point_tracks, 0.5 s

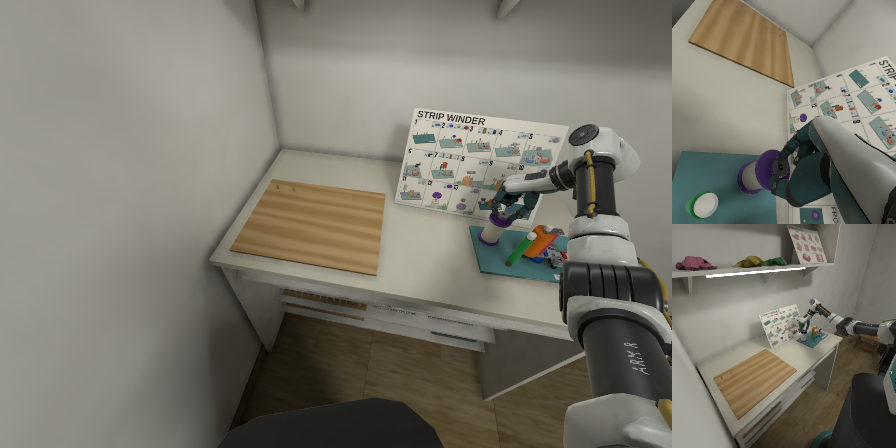R 448 -28 694, 0 69 72, -80 -44 42, 14, tips 15 27 124, 15 67 126, 6 44 74, -10 41 66, -21 39 59. Base. Head -8 43. Camera 598, 0 -69 -72
0: (527.4, 175.4, 0.607)
1: (510.2, 215.2, 0.687)
2: (496.7, 209.8, 0.701)
3: (0.015, 0.027, 0.124)
4: (0.015, 0.067, 0.126)
5: (0.006, 0.044, 0.074)
6: (-0.010, 0.041, 0.066)
7: (-0.021, 0.039, 0.059)
base: (0.000, 0.000, 0.000)
head: (-0.141, 0.752)

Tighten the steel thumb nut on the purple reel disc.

0: (527.4, 175.8, 0.608)
1: (506.8, 215.1, 0.689)
2: (499.9, 210.7, 0.701)
3: (0.016, 0.043, 0.120)
4: (0.017, 0.049, 0.120)
5: (0.006, 0.044, 0.071)
6: (-0.010, 0.041, 0.063)
7: (-0.021, 0.039, 0.057)
